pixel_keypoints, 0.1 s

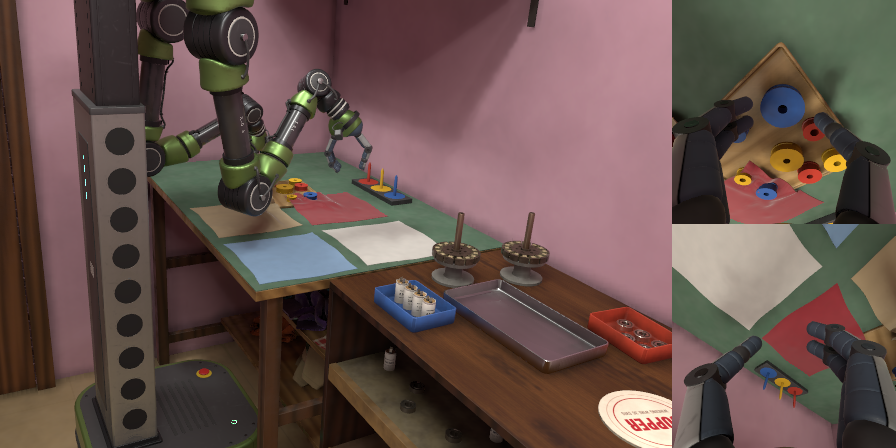R 37 -161 1770, 11 88 46, -98 2 19, 49, tips 0 -34 145, 12 33 146, -12 33 146. L -256 -156 2099, -6 94 34, 36 -30 88, 68, tips 0 43 146, 12 -42 147, -12 -42 147. Base. Camera 1445, 6 -94 -35

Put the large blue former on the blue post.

R508348500526410499498411500t500500500i500501500m500501500 L421375501427424503413435499t500501500i500499500m500499500 B500500500
